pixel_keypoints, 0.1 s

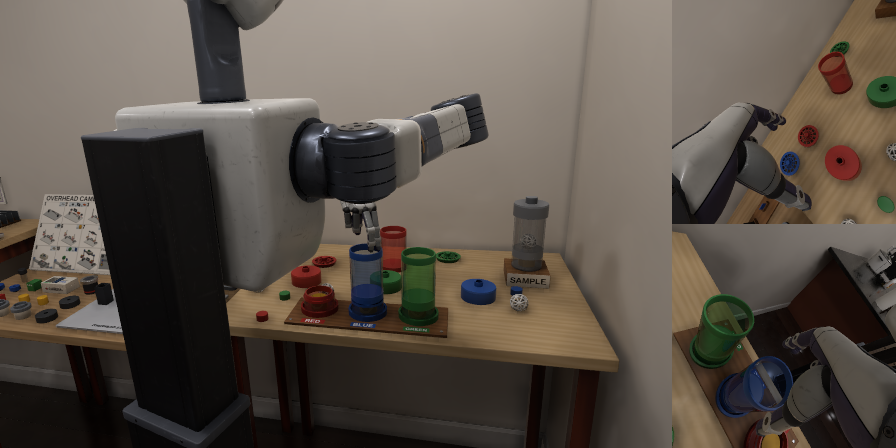R 70 33 1101, 5 95 30, 28 27 -92, 96, tips 15 -11 123, 24 105 125, 6 105 126, -10 40 66, -22 39 59. L -136 -88 1290, 7 94 32, -69 28 -67, 96, tips 15 10 124, 24 -103 125, 6 -104 125, -10 -40 66, -21 -39 59. Base. Camera 1391, -5 -95 -30

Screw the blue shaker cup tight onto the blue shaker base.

R526452502520515502537536502i500500500m500500500r500500499l500500500 L446388500t500501500i500499500m500500500r500500499l500500500 B500500500
